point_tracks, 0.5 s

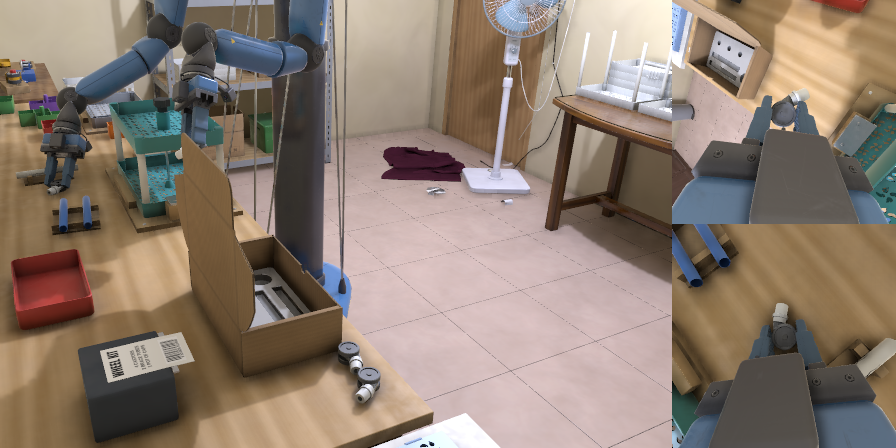R -705 -106 1616, -6 96 -26, -100 -4 5, 33. L -289 -168 1295, -1 97 -22, -65 16 75, 33. Base. Camera 617, 2 -91 -42
0: (64.4, 137.1, 1.648)
1: (66.8, 181.5, 1.615)
2: (46.3, 180.6, 1.617)
10: (195.8, 85.1, 1.321)
11: (186.2, 143.3, 1.314)
12: (198.6, 136.5, 1.275)
base: (0.000, 0.000, 0.000)

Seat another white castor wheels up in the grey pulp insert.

0: (61.6, 126.7, 1.633)
1: (62.1, 171.2, 1.601)
2: (45.4, 170.6, 1.603)
10: (198.2, 92.1, 1.324)
11: (201.6, 149.9, 1.313)
12: (197.8, 141.9, 1.272)
